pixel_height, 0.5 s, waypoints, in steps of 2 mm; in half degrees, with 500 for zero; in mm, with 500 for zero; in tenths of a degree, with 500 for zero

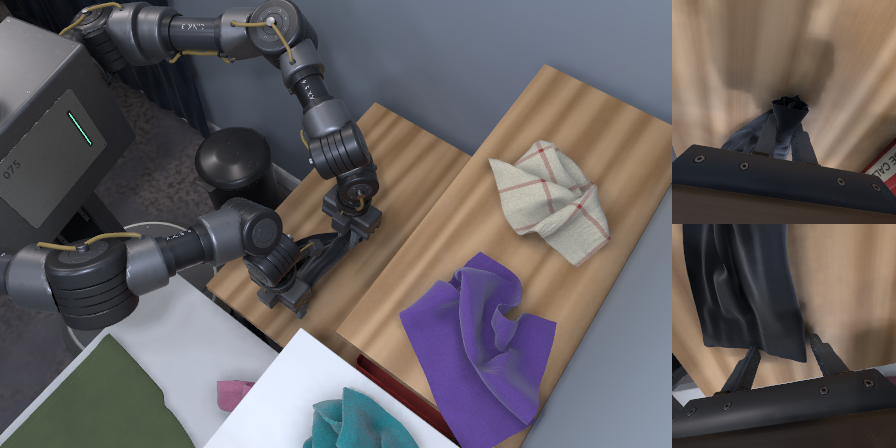R -127 1028 373, 0 100 0, 79 0 -61, 69. L -2 1024 509, -7 99 -10, 79 0 -61, 19. Base. Camera 1842, -2 88 47, 100 3 0

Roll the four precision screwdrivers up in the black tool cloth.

R285301407500500500494 L348237408500500500498 B500500500
